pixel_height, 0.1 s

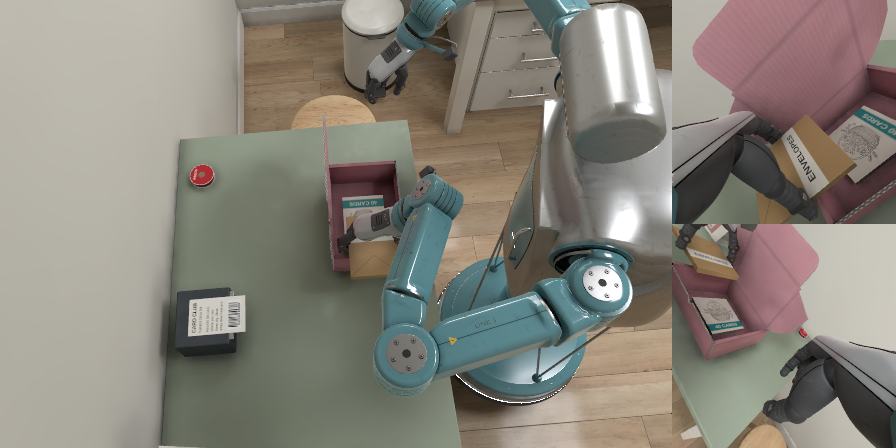R 70 988 820, 0 100 0, -92 0 -40, 27, tips 15 18 124, 15 75 125, 7 44 74. L 32 1018 466, 0 100 0, 100 0 5, 96, tips 15 10 124, 21 -102 125, 4 -101 125. Base. Camera 1143, -4 89 45, 100 4 0

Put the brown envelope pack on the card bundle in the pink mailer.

R384094154500500500501t500500500i500500500m500500500 L369220120500500500485t499487503i500508502m500505500 B500500500
